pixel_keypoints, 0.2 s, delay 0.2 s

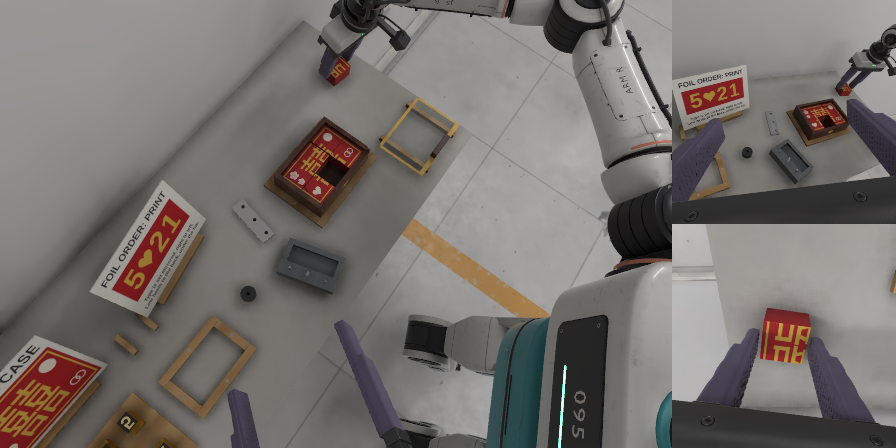R 0 -333 968, -23 15 96, -71 65 -27, 52. L -46 152 489, -33 -66 67, 82 -56 -15, 128. Camera 859, 9 -30 -95

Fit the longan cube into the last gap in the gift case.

R514210500510245499487272501
